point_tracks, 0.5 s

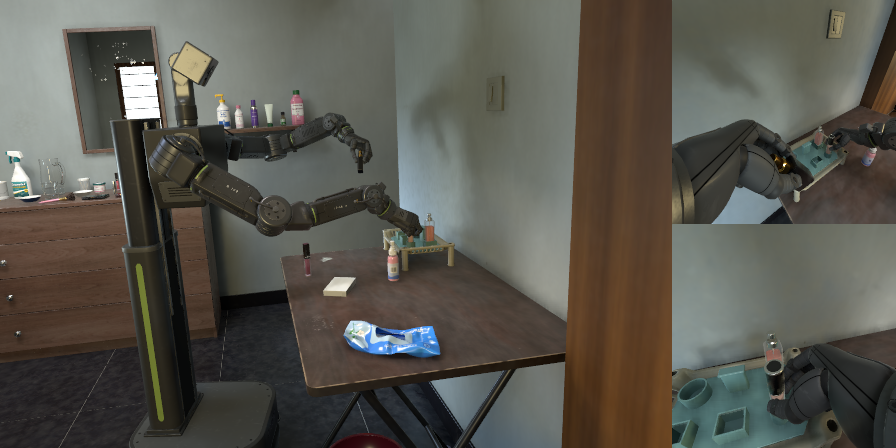R 234 22 1588, 27 59 77, 91 11 -40, 13, tips 13 23 105, 20 49 106, 5 50 105, -8 36 48, -18 35 44. L 88 -224 1783, -1 91 -42, -99 4 10, 14, tips 14 -24 105, 21 -50 106, 6 -51 106, -9 -36 47, -18 -35 43. Base. Camera 1252, -6 -97 -22
0: (403.8, 206.7, 1.496)
1: (404.9, 229.5, 1.595)
2: (415.3, 230.7, 1.581)
3: (0.013, 0.023, 0.105)
4: (0.020, 0.049, 0.106)
5: (0.005, 0.050, 0.105)
6: (-0.008, 0.036, 0.048)
7: (-0.018, 0.035, 0.044)
10: (359.6, 130.6, 1.834)
11: (355.2, 159.2, 1.785)
12: (364.8, 158.7, 1.782)
13: (0.014, -0.024, 0.105)
14: (0.021, -0.050, 0.106)
15: (0.006, -0.051, 0.106)
16: (-0.009, -0.036, 0.047)
17: (-0.018, -0.035, 0.043)
base: (0.000, 0.000, 0.000)

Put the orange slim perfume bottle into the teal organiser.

0: (403.9, 207.3, 1.496)
1: (407.1, 230.4, 1.592)
2: (413.3, 231.1, 1.584)
3: (0.013, 0.030, 0.103)
4: (0.020, 0.042, 0.104)
5: (0.005, 0.049, 0.105)
10: (360.7, 132.2, 1.827)
11: (358.8, 161.2, 1.778)
12: (364.5, 160.8, 1.776)
13: (0.017, -0.044, 0.098)
14: (0.018, -0.039, 0.101)
15: (0.005, -0.042, 0.103)
17: (-0.018, -0.034, 0.044)
